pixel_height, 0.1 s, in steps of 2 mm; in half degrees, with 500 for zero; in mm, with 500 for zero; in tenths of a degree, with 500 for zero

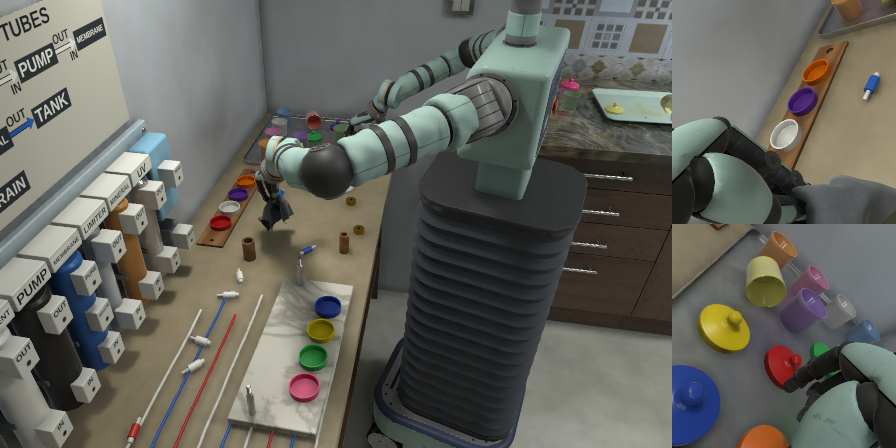R 71 808 1560, 0 100 0, -90 0 43, 48, tips 13 -2 104, 13 81 105, 5 36 62. L -162 741 1125, 8 99 7, 72 -1 -69, 0, tips 14 -33 105, 22 -40 105, 5 -39 105. Base. Camera 1727, 0 59 81, 100 0 0

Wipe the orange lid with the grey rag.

R359140455500500500501t500500500i500501500m500500499 L270198493t503468483i494513493m498514491 B500500500
